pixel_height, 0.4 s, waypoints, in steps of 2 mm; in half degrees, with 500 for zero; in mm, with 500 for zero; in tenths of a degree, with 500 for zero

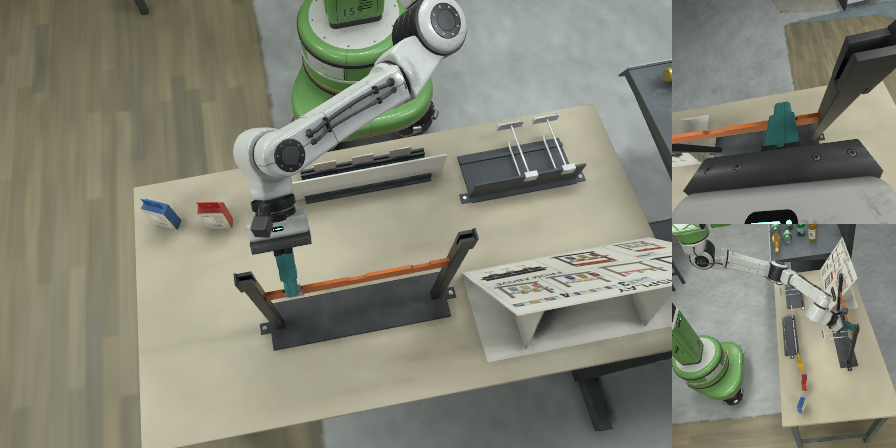R -112 809 224, 14 62 -77, -98 0 -18, 0. Base. Camera 1842, -4 92 38, 100 5 0

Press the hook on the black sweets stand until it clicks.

R291288508501500500500 B500500500
